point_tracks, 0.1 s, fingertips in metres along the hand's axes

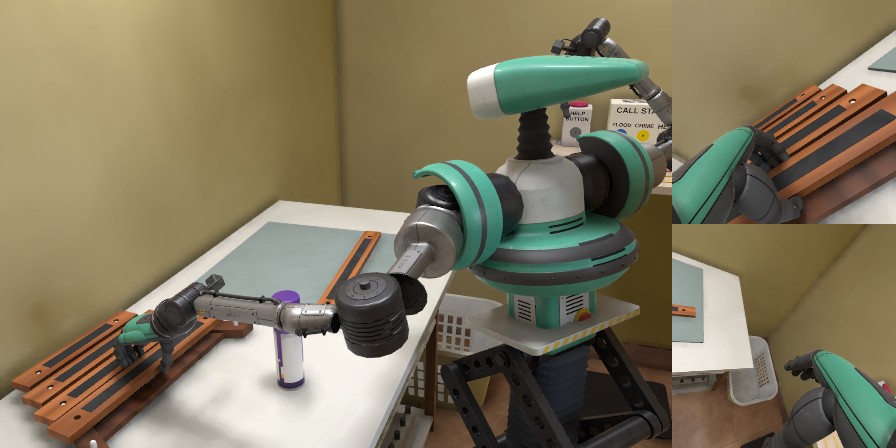R 548 -294 1588, 3 93 36, -49 -30 82, 96, tips 15 -12 123, 21 106 124, 4 106 125, -13 107 122, -28 104 102. L -351 258 1169, -11 85 52, 89 32 -34, 45, tips 15 -17 125, 21 -77 126, 4 -76 126, -13 -76 122, -28 -72 109. Base. Camera 698, -3 -93 -36
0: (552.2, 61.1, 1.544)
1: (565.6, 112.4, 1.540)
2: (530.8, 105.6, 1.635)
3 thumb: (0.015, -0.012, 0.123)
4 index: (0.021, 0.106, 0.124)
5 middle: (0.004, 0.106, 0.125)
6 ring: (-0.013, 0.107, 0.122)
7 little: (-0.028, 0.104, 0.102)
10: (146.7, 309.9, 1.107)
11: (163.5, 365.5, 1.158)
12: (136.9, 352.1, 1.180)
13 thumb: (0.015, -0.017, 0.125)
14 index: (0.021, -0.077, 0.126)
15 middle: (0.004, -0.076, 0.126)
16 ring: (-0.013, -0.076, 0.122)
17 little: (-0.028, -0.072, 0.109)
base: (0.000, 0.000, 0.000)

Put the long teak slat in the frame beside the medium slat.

0: (552.1, 61.2, 1.544)
1: (565.4, 112.4, 1.540)
2: (530.7, 105.6, 1.635)
10: (146.8, 310.5, 1.107)
11: (163.9, 366.3, 1.158)
12: (136.7, 352.6, 1.181)
13 thumb: (0.015, -0.015, 0.125)
14 index: (0.021, -0.078, 0.125)
15 middle: (0.004, -0.077, 0.126)
16 ring: (-0.013, -0.077, 0.121)
17 little: (-0.028, -0.073, 0.109)
